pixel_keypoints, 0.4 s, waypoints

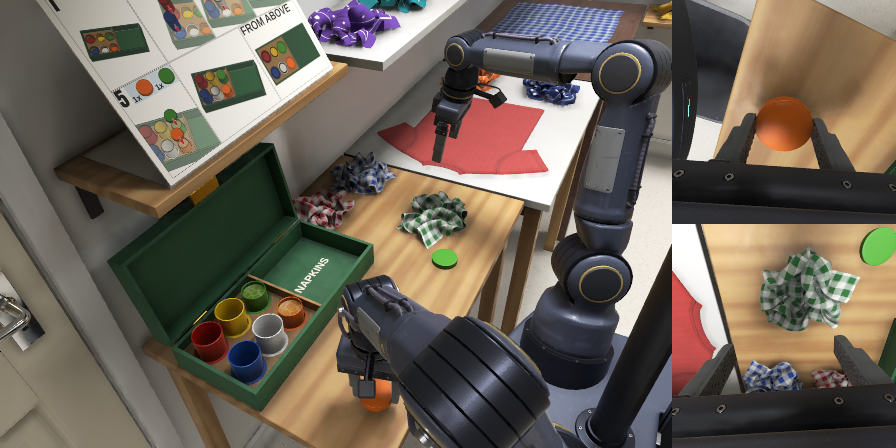R 250 -181 1146, -4 73 69, -48 59 -65, 100. L 68 281 849, 8 76 64, -97 -10 24, 55. Base. Camera 802, -8 -77 -64

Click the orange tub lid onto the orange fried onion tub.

R619309500 L517628505501691504541701505 B500500500
